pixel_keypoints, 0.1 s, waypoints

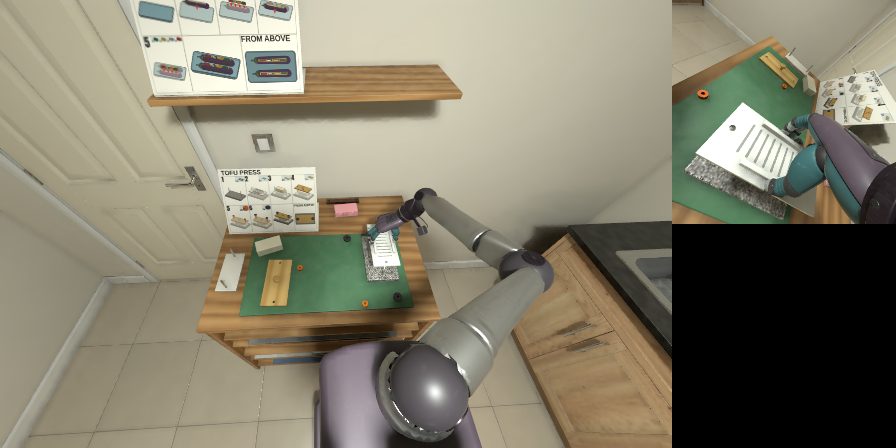R 185 65 961, 0 63 78, -100 4 -3, 72, tips 16 4 125, 24 91 126, 6 91 126, -10 43 56, -22 42 51. Base. Camera 929, 0 -63 -77

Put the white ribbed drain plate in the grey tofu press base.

R550495507554523506535525506t502531497i499485500m499483498r500500500l501499501 B500500500
